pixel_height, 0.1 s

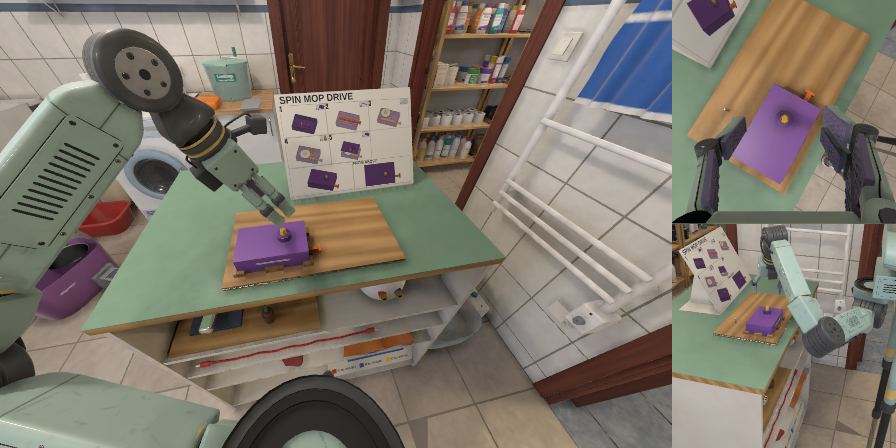R -128 262 347, 33 90 29, 65 1 -76, 84. Camera 424, 0 68 74, 100 0 0

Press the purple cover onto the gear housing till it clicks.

R260191192500500500505
